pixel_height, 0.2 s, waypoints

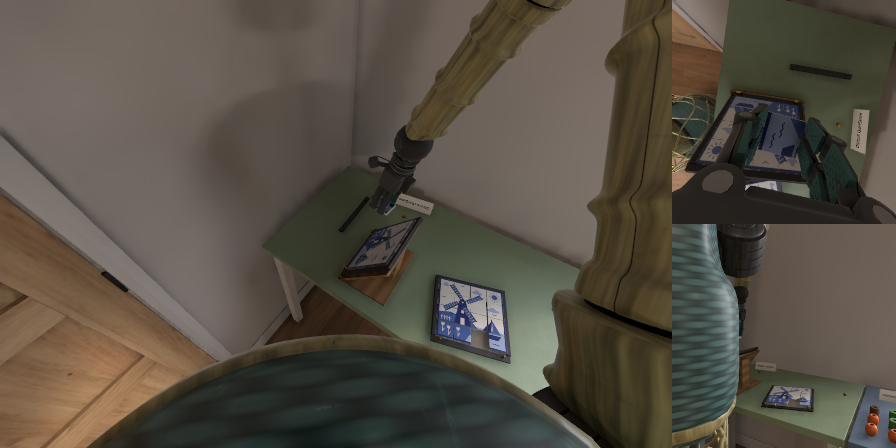R 144 599 584, -15 98 14, 66 -1 75, 49. Camera 882, 0 77 64, 100 0 0

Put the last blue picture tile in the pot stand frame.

R400211286498493498494
